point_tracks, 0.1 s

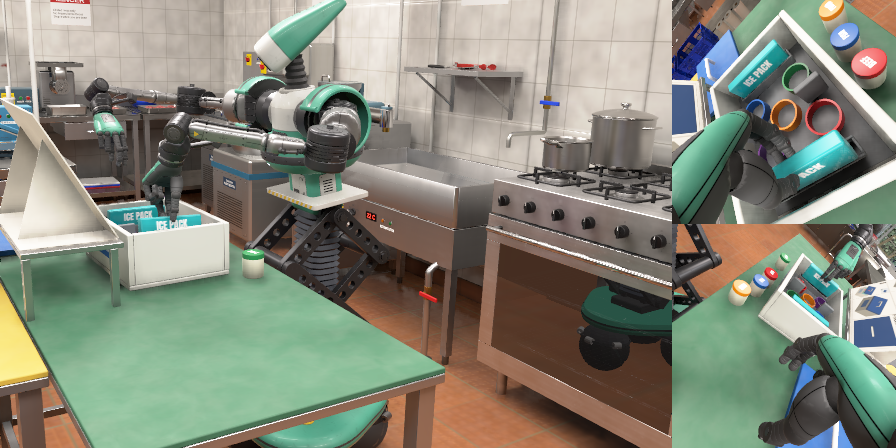R -650 -192 2112, -2 97 24, 57 21 -79, 73, tips 15 2 124, 24 91 125, 6 91 126, -10 40 66, -22 39 60. L -388 -19 1670, 3 100 4, 59 1 -81, 17, tips 15 -30 124, 23 -61 125, 7 -62 124, -10 -43 56, -22 -42 51. Base. Camera 548, 3 -97 -24
0: (113.1, 117.3, 2.083)
1: (110.3, 155.9, 2.149)
2: (120.6, 160.3, 2.075)
3: (0.015, 0.002, 0.124)
4: (0.024, 0.091, 0.125)
5: (0.006, 0.091, 0.126)
6: (-0.010, 0.040, 0.066)
7: (-0.022, 0.039, 0.060)
10: (166.8, 163.6, 1.665)
11: (172.2, 215.0, 1.655)
12: (165.9, 214.9, 1.685)
13: (0.015, -0.030, 0.124)
14: (0.023, -0.061, 0.125)
15: (0.007, -0.062, 0.124)
16: (-0.010, -0.043, 0.056)
17: (-0.022, -0.042, 0.051)
base: (0.000, 0.000, 0.000)

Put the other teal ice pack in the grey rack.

0: (113.2, 117.2, 2.083)
1: (110.3, 155.9, 2.149)
2: (120.6, 160.2, 2.075)
6: (-0.010, 0.040, 0.065)
7: (-0.021, 0.039, 0.060)
10: (167.4, 164.5, 1.666)
11: (172.3, 215.9, 1.663)
12: (168.5, 215.8, 1.681)
13: (0.017, -0.049, 0.118)
14: (0.022, -0.050, 0.122)
15: (0.006, -0.055, 0.121)
17: (-0.021, -0.041, 0.052)
